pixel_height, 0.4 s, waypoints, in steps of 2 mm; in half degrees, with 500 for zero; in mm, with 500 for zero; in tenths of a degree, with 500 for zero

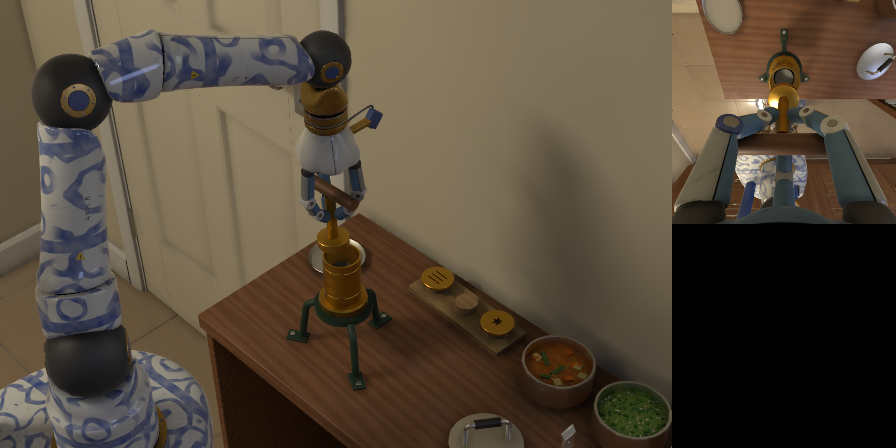R -42 1021 1256, 0 100 0, 23 0 -97, 10, tips 0 -15 147, 11 6 146, -9 6 147. Base. Camera 2117, -2 64 77, 100 3 0

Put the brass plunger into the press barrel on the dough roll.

R335211543501500502490t500512494i485492490m517490489 B500500500
